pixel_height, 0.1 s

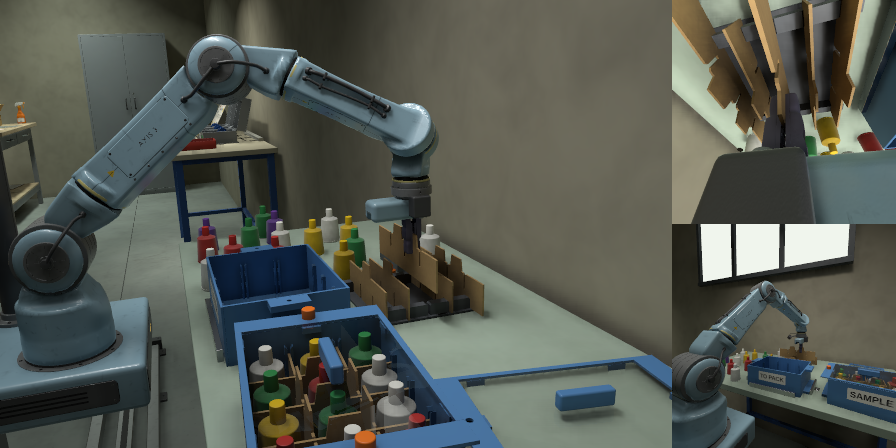R 120 287 943, 1 100 -1, -96 0 -30, 2. Base. Camera 401, -1 25 97, 100 4 0

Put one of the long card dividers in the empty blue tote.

R397225152501500501498
